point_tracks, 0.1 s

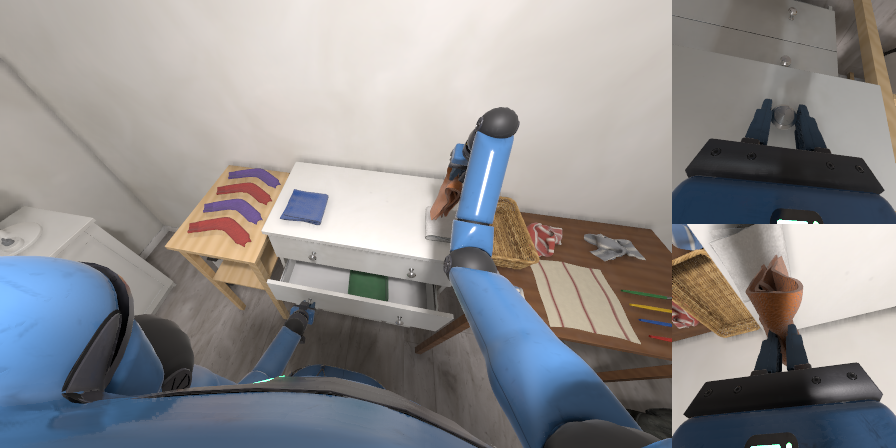R 380 -152 706, 12 28 95, -95 -23 19, 13. L -123 364 1006, 12 -2 99, -98 -15 11, 34. Base. Head 11 52. Camera 1084, 0 -62 -78
0: (473.5, 152.5, 0.592)
1: (461.1, 175.7, 0.703)
2: (450.1, 173.7, 0.709)
10: (300.4, 315.7, 0.887)
11: (301.8, 303.0, 1.009)
12: (313.5, 305.3, 1.003)
base: (0.000, 0.000, 0.000)
head: (0.200, 0.900)

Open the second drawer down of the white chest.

0: (474.3, 152.6, 0.590)
1: (460.5, 175.6, 0.702)
2: (451.5, 173.9, 0.707)
10: (300.5, 317.5, 0.882)
11: (303.2, 304.8, 1.004)
12: (312.7, 306.7, 0.999)
